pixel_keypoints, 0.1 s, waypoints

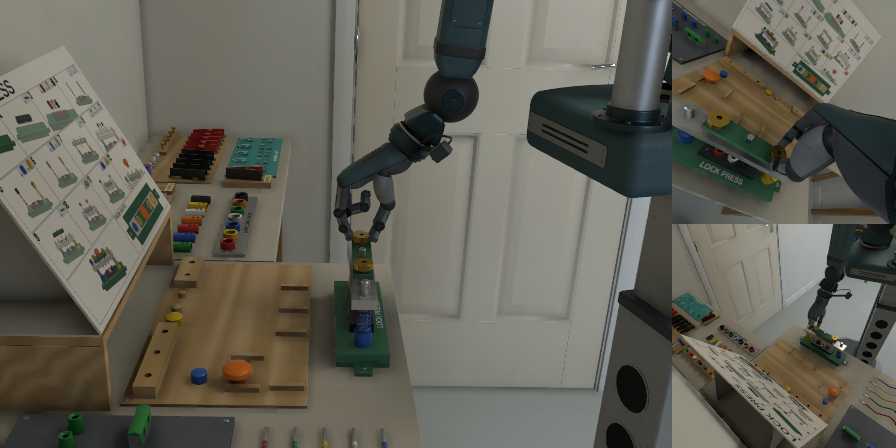R 37 13 1133, -4 95 31, -99 -8 11, 9, tips 13 30 124, 15 63 125, 7 45 63. Base. Camera 558, 3 -93 -37

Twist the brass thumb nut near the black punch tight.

R529391508531512501517510502t513544475i510460477m500499500 B501500500
